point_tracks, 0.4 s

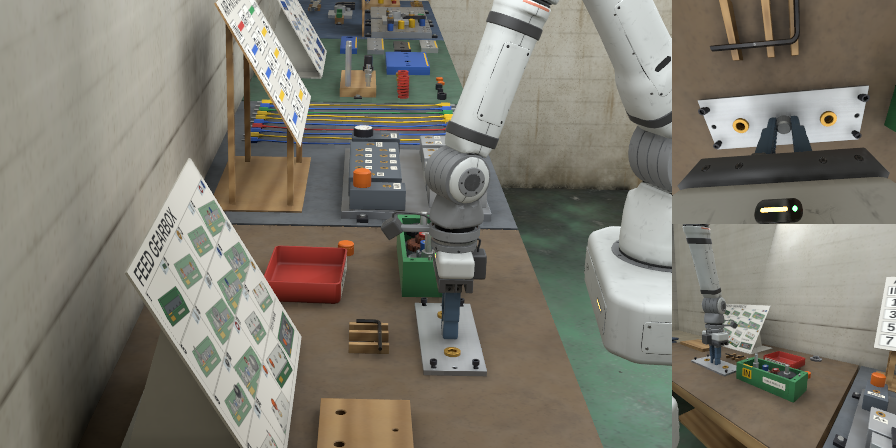R 161 145 1587, -1 95 33, 1 -33 95, 19. Base. Camera 672, 1 -95 -33
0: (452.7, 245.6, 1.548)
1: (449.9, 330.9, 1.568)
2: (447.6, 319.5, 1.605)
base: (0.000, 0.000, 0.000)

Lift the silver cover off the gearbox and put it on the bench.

0: (452.6, 246.4, 1.548)
1: (450.1, 333.3, 1.563)
2: (447.2, 318.6, 1.611)
